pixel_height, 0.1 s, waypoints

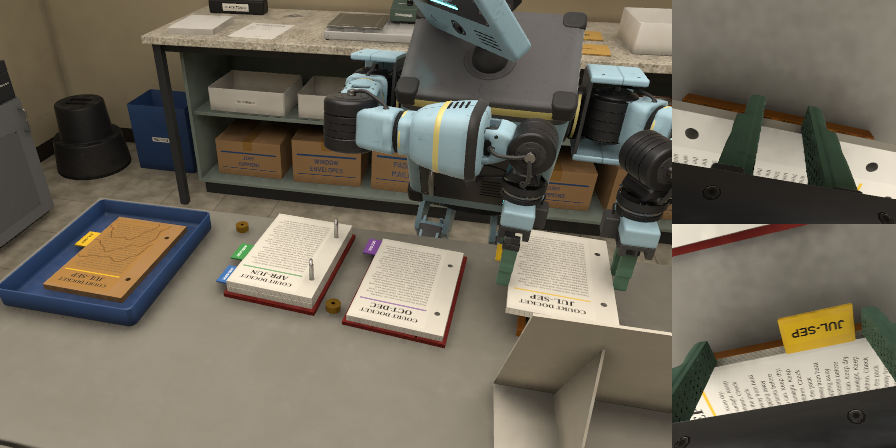R 288 553 769, -4 100 2, 31 0 95, 109. L 459 554 717, 2 100 -1, -31 0 -95, 29. Base. Camera 632, 0 53 85, 100 1 0

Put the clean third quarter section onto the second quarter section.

R500242108498502496499 L605258107501501502501 B500500500
